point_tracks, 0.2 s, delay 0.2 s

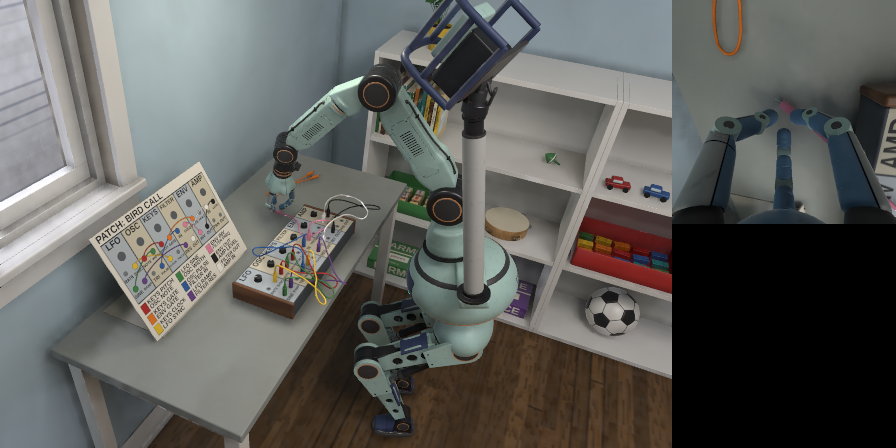R -196 -63 1796, -20 64 74, 45 73 -51, 18, tips 0 -17 147, 15 8 147, -14 8 147. Base. Camera 1787, 7 -81 -58
0: (280.0, 178.3, 1.707)
1: (273.2, 199.7, 1.806)
2: (277.7, 207.9, 1.787)
3: (0.000, -0.017, 0.147)
4: (0.015, 0.008, 0.147)
5: (-0.014, 0.008, 0.147)
base: (0.000, 0.000, 0.000)

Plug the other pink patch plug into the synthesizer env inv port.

0: (282.1, 184.6, 1.725)
1: (274.8, 205.6, 1.823)
2: (279.7, 213.7, 1.804)
5: (-0.015, 0.008, 0.147)
